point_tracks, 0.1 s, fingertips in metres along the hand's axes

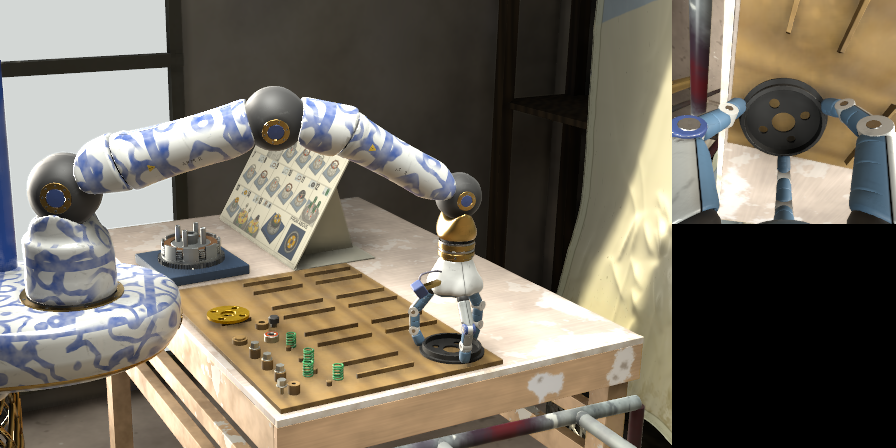R 194 195 1737, -1 96 29, -25 -28 93, 92, tips 0 -55 147, 47 27 147, -46 26 147. Base. Camera 708, 1 -96 -29
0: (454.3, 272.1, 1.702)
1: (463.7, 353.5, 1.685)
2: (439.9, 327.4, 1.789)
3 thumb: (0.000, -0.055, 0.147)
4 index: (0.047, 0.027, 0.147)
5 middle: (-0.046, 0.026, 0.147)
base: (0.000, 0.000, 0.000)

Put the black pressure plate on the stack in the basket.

0: (454.5, 268.2, 1.700)
1: (462.3, 347.9, 1.690)
2: (441.6, 325.4, 1.780)
3 thumb: (0.000, -0.048, 0.146)
4 index: (0.037, 0.022, 0.146)
5 middle: (-0.035, 0.020, 0.146)
